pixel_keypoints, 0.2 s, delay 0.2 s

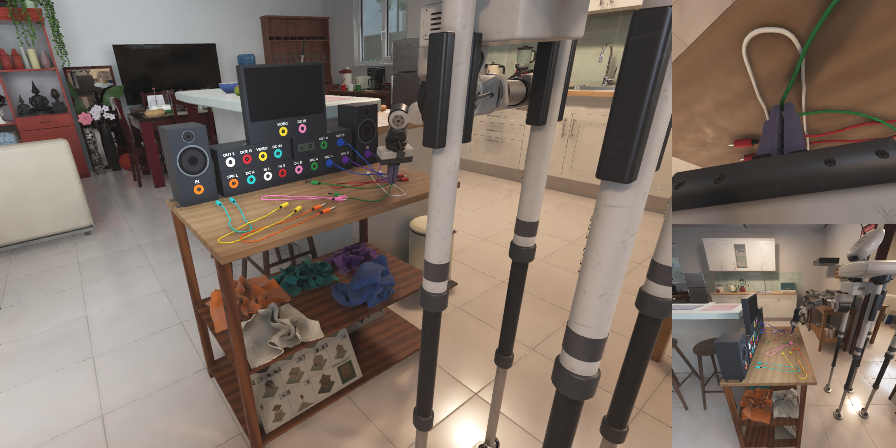R 190 -151 1292, -2 80 60, -96 15 -23, 3. Base. Camera 1209, -5 -92 -39

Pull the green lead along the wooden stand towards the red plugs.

R560389502561435504551438501 B500500500
